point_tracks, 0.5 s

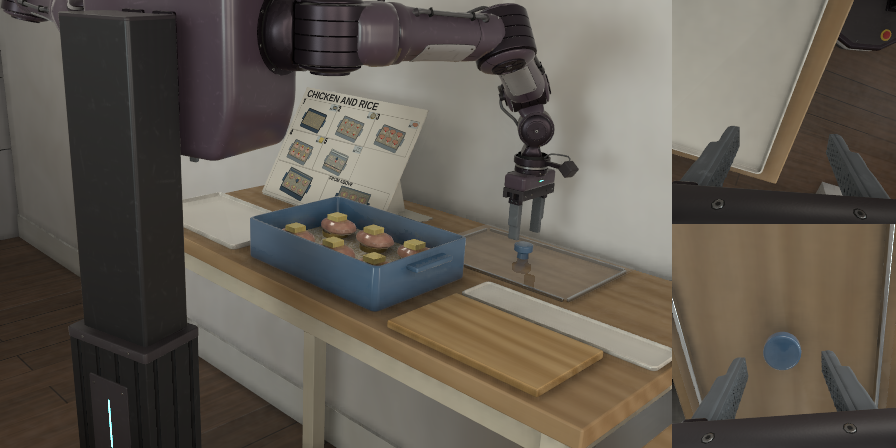R 381 11 1551, -2 95 31, -73 20 -65, 64. L -342 -141 1696, -2 95 31, -54 25 -80, 76. Base. Camera 560, 2 -95 -31
0: (529.9, 170.8, 1.514)
1: (535.6, 224.5, 1.578)
2: (511.7, 232.9, 1.523)
10: (177.4, 104.7, 1.659)
11: (164.0, 163.2, 1.658)
12: (194.6, 155.1, 1.735)
base: (0.000, 0.000, 0.000)

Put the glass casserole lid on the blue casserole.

0: (528.2, 189.7, 1.525)
1: (528.7, 244.0, 1.579)
2: (515.4, 249.1, 1.548)
10: (177.6, 104.8, 1.659)
11: (164.2, 163.2, 1.658)
12: (194.8, 155.1, 1.735)
